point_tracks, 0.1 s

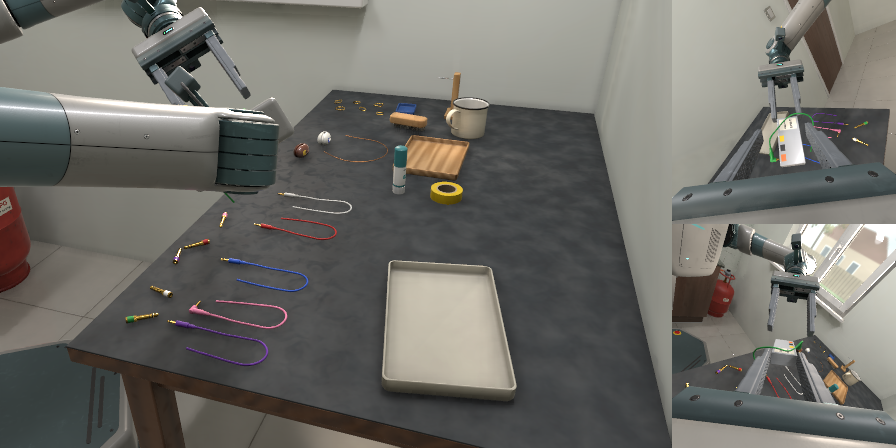R -144 -119 794, -20 -19 96, 84 -54 7, 47. L -176 -176 844, 52 74 -42, -83 55 -7, 78. Camera 532, 0 -86 -50
0: (233.8, 142.0, 0.679)
1: (210.0, 149.9, 0.792)
2: (251.3, 124.2, 0.797)
10: (182.1, 53.0, 0.895)
11: (187.2, 120.8, 0.840)
12: (243.6, 85.6, 0.848)

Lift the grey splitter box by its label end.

0: (234.5, 141.3, 0.680)
1: (212.7, 147.6, 0.792)
2: (248.2, 125.4, 0.797)
10: (182.6, 54.7, 0.893)
11: (187.8, 122.7, 0.839)
12: (244.2, 87.3, 0.846)
